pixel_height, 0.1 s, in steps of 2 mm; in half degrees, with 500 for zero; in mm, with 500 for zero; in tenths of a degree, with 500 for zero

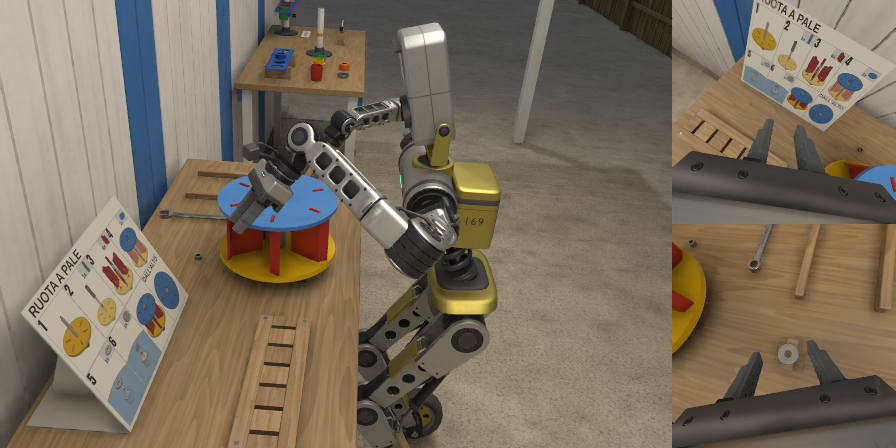R -49 829 1722, -52 83 -21, -38 0 92, 62. L -156 605 1049, -61 77 -20, -31 0 95, 30. Base. Camera 1766, 3 50 87, 100 -6 0

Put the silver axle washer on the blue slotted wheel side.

R304181463500500500500 L237221581 B500500500
